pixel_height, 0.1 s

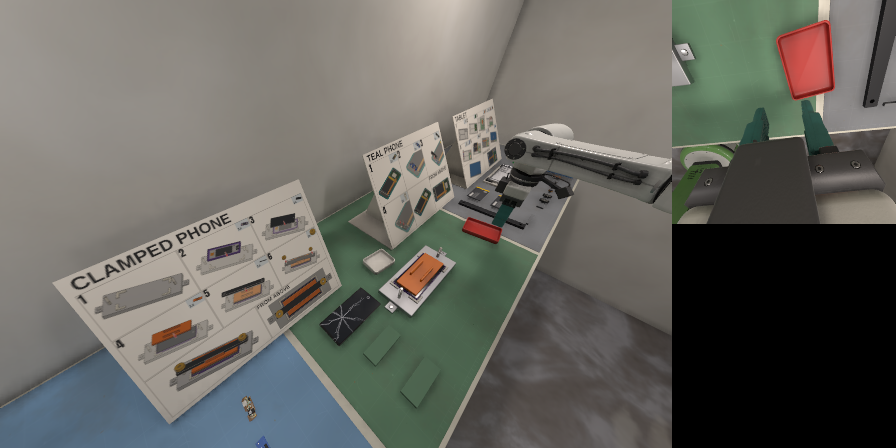R 485 431 536, 0 100 0, 67 0 74, 44. Base. Head -44 40. Camera 538, 0 65 76, 100 0 0

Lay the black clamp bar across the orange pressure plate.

R500217107 B497455500
